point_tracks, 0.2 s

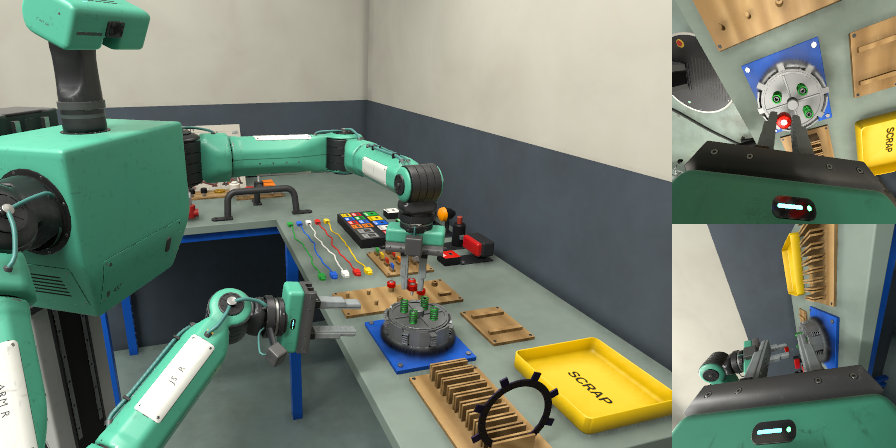R 25 162 875, 95 7 30, -15 95 28, 40. L 155 119 1022, 0 94 33, 97 8 -21, 21. Base. Camera 585, 0 -95 -33
0: (281.2, 316.0, 0.839)
1: (352.3, 300.9, 0.867)
2: (346.7, 332.3, 0.884)
10: (415.0, 226.2, 0.982)
11: (421.8, 283.2, 1.018)
12: (401.6, 281.1, 1.027)
base: (0.000, 0.000, 0.000)

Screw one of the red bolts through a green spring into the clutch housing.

0: (281.0, 316.3, 0.838)
1: (352.2, 301.1, 0.866)
2: (346.6, 332.5, 0.883)
10: (416.6, 236.5, 0.964)
11: (422.4, 293.8, 1.001)
12: (404.7, 292.6, 1.006)
